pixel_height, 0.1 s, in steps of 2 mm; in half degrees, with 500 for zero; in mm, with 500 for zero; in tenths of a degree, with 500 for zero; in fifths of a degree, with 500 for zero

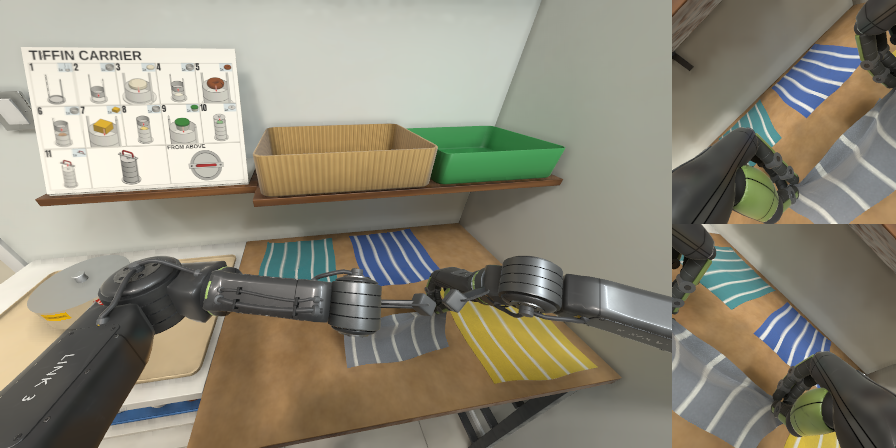R 231 444 311, 0 100 1, -27 -1 96, 0, tips 18 44 123, 23 56 124, 6 47 126, -10 43 56, -22 42 51. L 38 444 287, -1 100 1, 0 1 -100, 0, tips 17 -33 123, 24 -46 124, 6 -43 123, -10 -43 56, -22 -41 51. Base. Head -9 34. Camera 1326, 0 57 82, 100 0 0

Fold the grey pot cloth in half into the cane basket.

R438303447t500525487i498491496m498485490r500500500l500500500 L352312447t502473489i495512493m498510493r500500500l501501501 B500500500
